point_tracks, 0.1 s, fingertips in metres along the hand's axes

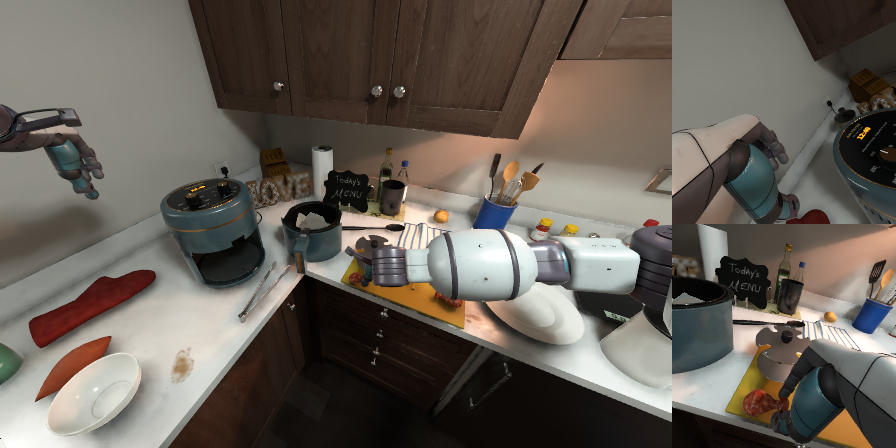R 109 176 744, -26 67 69, 54 -50 68, 11, tips 22 33 153, 24 73 155, 9 54 87. L -549 -95 501, -13 66 74, 51 69 -52, 49, tips 22 -23 153, 30 -93 154, 6 -93 154. Base. Head 0 36. Camera 1547, 0 -81 -59
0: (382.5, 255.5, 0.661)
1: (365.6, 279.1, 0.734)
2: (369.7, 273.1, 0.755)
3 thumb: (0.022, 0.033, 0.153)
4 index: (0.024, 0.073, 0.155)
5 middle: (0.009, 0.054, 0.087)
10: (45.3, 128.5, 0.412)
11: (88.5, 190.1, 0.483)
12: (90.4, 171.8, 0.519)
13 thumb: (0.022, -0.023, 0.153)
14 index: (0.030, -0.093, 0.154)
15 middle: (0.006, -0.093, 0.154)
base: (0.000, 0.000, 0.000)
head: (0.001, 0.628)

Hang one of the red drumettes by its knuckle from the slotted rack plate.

0: (367.4, 243.9, 0.659)
1: (363.4, 273.9, 0.722)
2: (366.0, 269.9, 0.736)
3 thumb: (0.022, 0.037, 0.153)
4 index: (0.024, 0.069, 0.154)
5 middle: (0.009, 0.054, 0.085)
10: (44.8, 128.5, 0.412)
11: (88.4, 190.0, 0.483)
12: (90.2, 171.7, 0.519)
15 middle: (0.006, -0.093, 0.155)
